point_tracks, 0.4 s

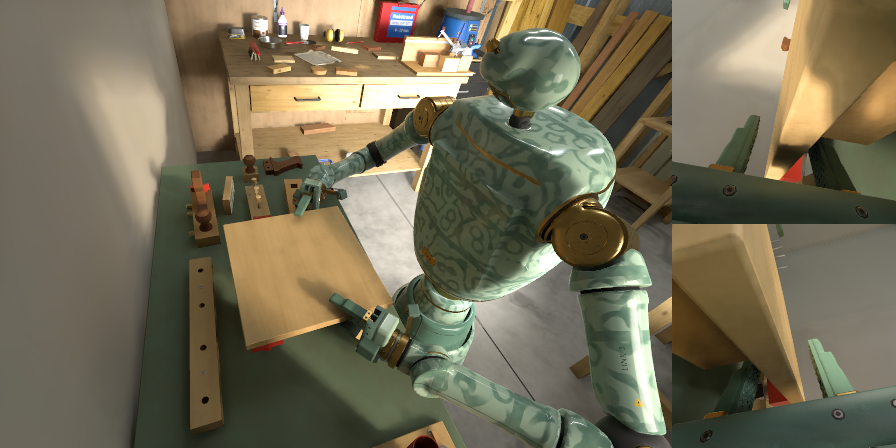R -96 -7 815, -24 63 -74, 12 -74 -66, 50. L -3 170 639, -83 -45 33, -13 73 67, 50. Base. Camera 671, 11 -73 -68
0: (311.5, 194.3, 0.904)
1: (297.0, 230.3, 0.838)
2: (298.1, 209.9, 0.792)
10: (386.5, 341.5, 0.600)
11: (331.5, 316.9, 0.662)
12: (336.1, 297.5, 0.616)
base: (0.000, 0.000, 0.000)

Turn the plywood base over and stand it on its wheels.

0: (316.2, 189.3, 0.924)
1: (297.9, 222.6, 0.860)
2: (299.2, 202.3, 0.814)
10: (400.5, 352.3, 0.587)
11: (343.0, 326.2, 0.650)
12: (348.5, 307.1, 0.603)
